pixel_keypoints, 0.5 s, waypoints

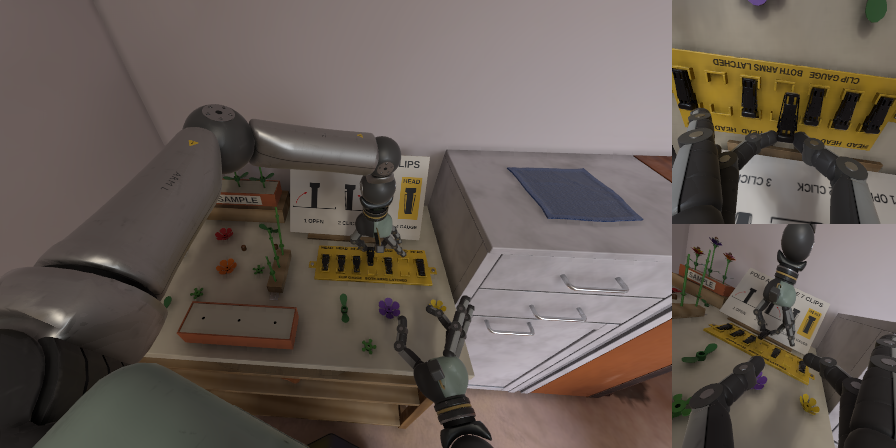R 171 196 549, -16 -70 69, 87 -43 -24, 44, tips 0 -32 145, 23 101 131, 0 30 147, -23 103 129. L 100 66 746, 4 63 77, -100 2 4, 15, tips 0 19 143, 23 -87 142, 0 -14 145, -23 -81 144. Base. Head 23 44. Camera 1417, 0 -72 -70

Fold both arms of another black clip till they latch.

R605734500565647502596630499t500500500i500503497m500500500r500500501 L540498515533537513540537514t500478490i500497498m500531483r500503501 B500500500
